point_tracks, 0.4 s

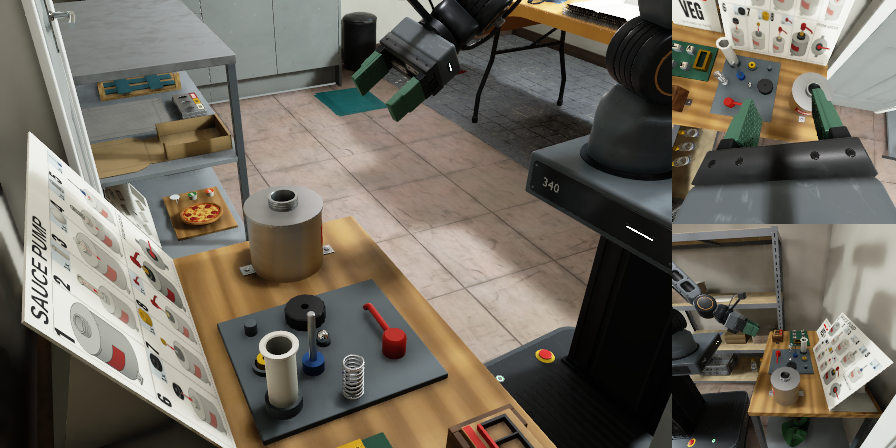R 60 -178 797, -72 69 -4, -60 -60 53, 63. Camera 577, -2 -84 -54
0: (441.7, 33.5, 0.803)
1: (399.0, 107.8, 0.775)
2: (359.9, 78.6, 0.819)

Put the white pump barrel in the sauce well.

0: (412.1, 75.9, 0.762)
1: (375.4, 157.2, 0.725)
2: (330.1, 128.8, 0.768)
